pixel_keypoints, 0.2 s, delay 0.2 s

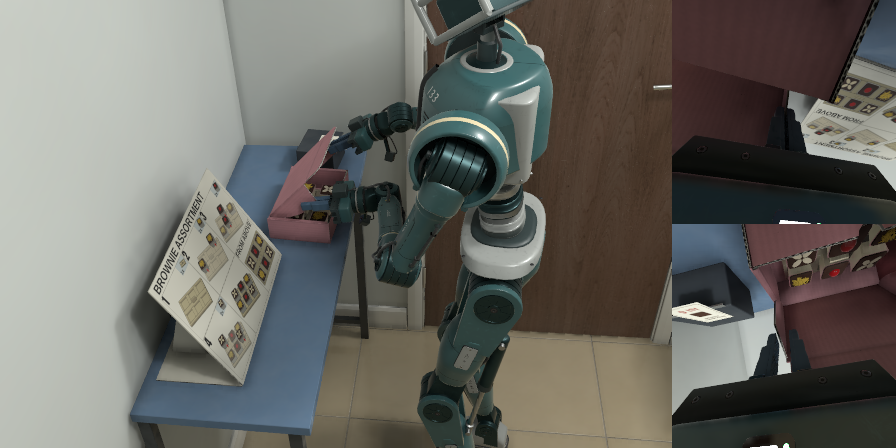R -6 -205 2068, -81 31 51, -23 62 -75, 16. L -74 -49 1944, -97 7 24, -13 66 -74, 2. Base. Camera 1273, -6 -78 -62

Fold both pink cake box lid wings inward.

R532327484503360490501373490 L516464501469473501469467499 B500500500
